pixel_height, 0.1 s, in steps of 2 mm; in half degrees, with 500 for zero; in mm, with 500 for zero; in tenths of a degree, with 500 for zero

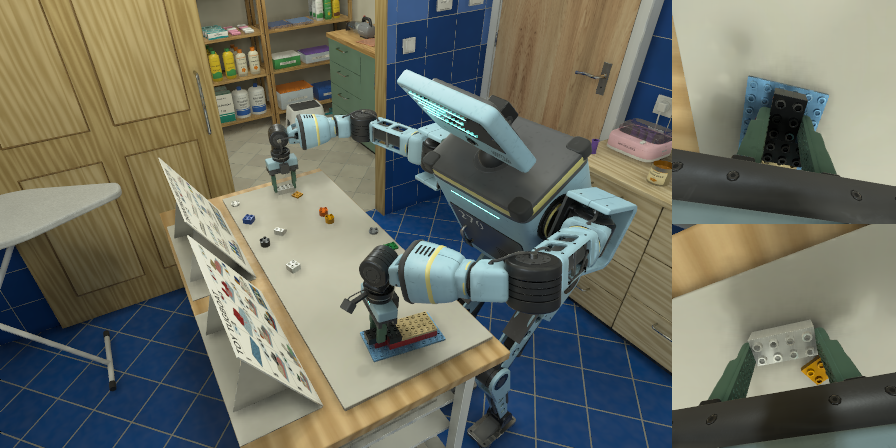R -240 890 1515, 0 100 -1, 93 0 37, 62. L 58 866 762, -2 100 -1, -32 0 95, 30. Base. Camera 1764, -3 58 82, 100 5 0

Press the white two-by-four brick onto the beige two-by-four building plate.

R283186436500500500490 L376333446500500500470 B500500500
